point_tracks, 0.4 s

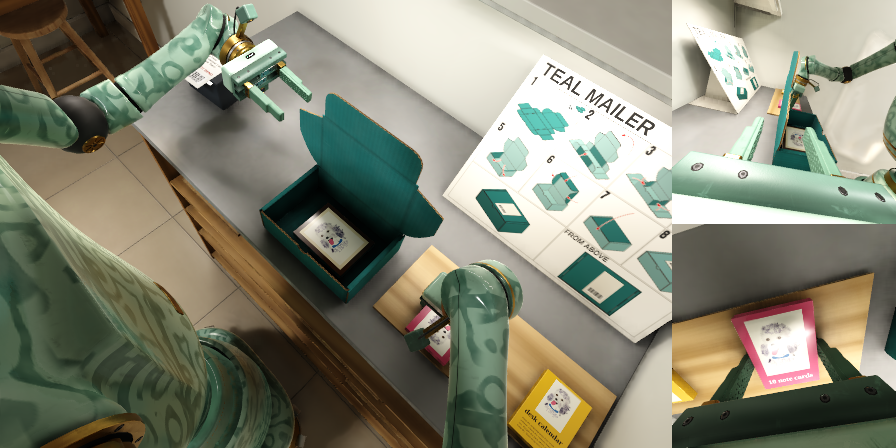R 191 162 664, 8 37 93, -71 -63 31, 84. L -77 -211 683, 71 68 -18, -69 62 -37, 55. Base. Camera 675, 4 -48 -88
0: (463.0, 306.9, 0.552)
1: (472.3, 341.0, 0.648)
2: (423.3, 297.4, 0.680)
10: (245.1, 60.5, 0.705)
11: (274.5, 113.5, 0.670)
12: (306.3, 91.8, 0.697)
base: (0.000, 0.000, 0.000)

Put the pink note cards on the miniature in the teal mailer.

0: (471.2, 300.3, 0.525)
1: (479.0, 336.4, 0.620)
2: (428.8, 292.2, 0.652)
10: (245.1, 60.5, 0.705)
11: (274.5, 113.5, 0.670)
12: (306.2, 91.7, 0.697)
